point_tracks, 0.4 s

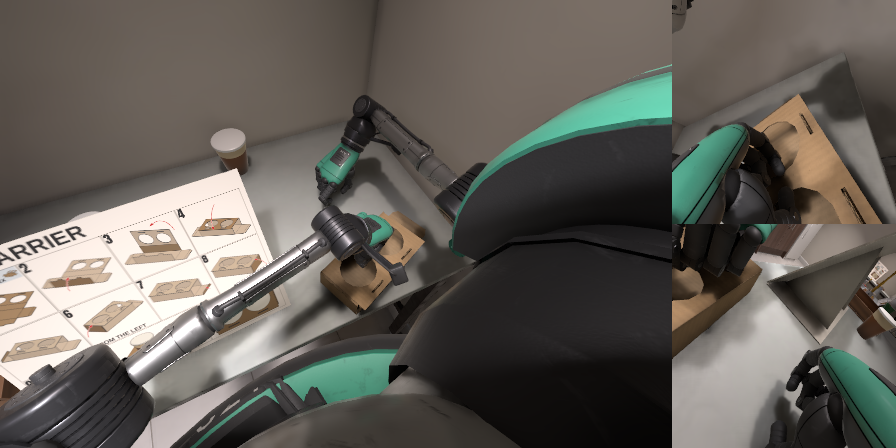R -1 -66 729, -9 60 79, -68 55 -49, 21, tips 17 22 106, 17 71 107, 7 44 74, -10 40 66, -21 39 59. L 78 67 613, -2 56 83, -66 61 -43, 5, tips 17 -31 106, 18 -60 107, 6 -43 69, -10 -41 62, -22 -40 56. Base. Head -36 54. Camera 593, 3 -56 -83
0: (339.3, 161.0, 0.634)
1: (339.8, 193.4, 0.739)
2: (329.0, 201.4, 0.719)
3: (0.017, 0.022, 0.106)
4: (0.017, 0.071, 0.107)
5: (0.007, 0.044, 0.074)
6: (-0.010, 0.040, 0.066)
7: (-0.021, 0.039, 0.059)
10: (379.4, 222.5, 0.514)
11: (367.3, 257.7, 0.608)
12: (374.4, 250.0, 0.619)
13: (0.017, -0.031, 0.106)
14: (0.018, -0.060, 0.107)
15: (0.006, -0.043, 0.069)
16: (-0.010, -0.041, 0.062)
17: (-0.022, -0.040, 0.056)
base: (0.000, 0.000, 0.000)
head: (-0.628, 0.943)

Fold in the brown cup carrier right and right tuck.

0: (339.3, 161.0, 0.634)
1: (339.7, 193.4, 0.739)
2: (329.0, 201.3, 0.719)
4: (0.017, 0.072, 0.107)
7: (-0.021, 0.039, 0.060)
10: (363.1, 224.0, 0.513)
11: (354.7, 259.0, 0.607)
12: (359.2, 250.9, 0.618)
13: (0.018, -0.033, 0.105)
14: (0.019, -0.057, 0.106)
17: (-0.020, -0.040, 0.055)
